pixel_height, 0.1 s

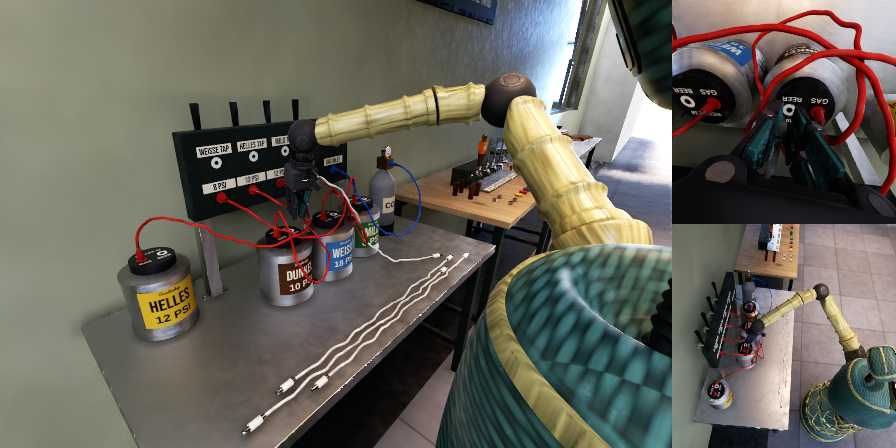R -118 344 915, -16 96 24, -84 -1 -54, 14. Base. Camera 638, 0 39 92, 100 0 0

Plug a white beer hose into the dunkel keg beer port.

R294208292500500500486 B500500500
